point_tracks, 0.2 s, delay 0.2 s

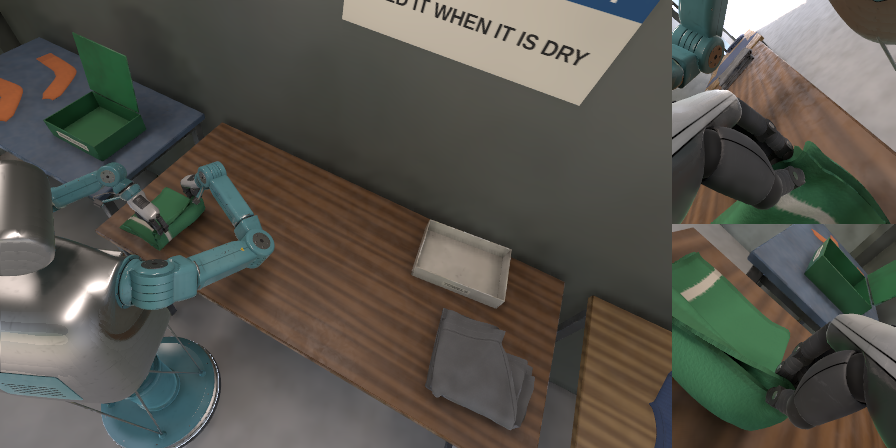R -506 -90 1316, -12 55 82, -84 -50 21, 0, tips 17 46 121, 20 59 125, 4 55 124. L -597 20 1229, 8 65 75, -86 -34 39, 2, tips 17 -41 122, 21 -58 125, 5 -57 125. Base. Camera 1166, 10 -57 -81
0: (187.8, 176.0, 1.217)
1: (196.9, 199.3, 1.314)
2: (192.7, 196.6, 1.318)
3: (0.017, 0.046, 0.121)
4: (0.020, 0.059, 0.125)
5: (0.004, 0.055, 0.124)
10: (140.8, 204.2, 1.138)
11: (155.7, 227.7, 1.233)
12: (160.0, 230.0, 1.224)
13: (0.017, -0.041, 0.122)
14: (0.021, -0.058, 0.125)
15: (0.005, -0.057, 0.125)
base: (0.000, 0.000, 0.000)

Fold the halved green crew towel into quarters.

0: (176.6, 168.2, 1.224)
1: (188.5, 193.2, 1.317)
2: (184.5, 190.8, 1.323)
3: (0.020, 0.074, 0.105)
4: (0.020, 0.033, 0.113)
5: (0.005, 0.045, 0.118)
10: (128.7, 196.1, 1.149)
11: (147.6, 221.7, 1.237)
12: (151.1, 223.2, 1.228)
13: (0.020, -0.072, 0.105)
14: (0.020, -0.032, 0.113)
15: (0.005, -0.044, 0.118)
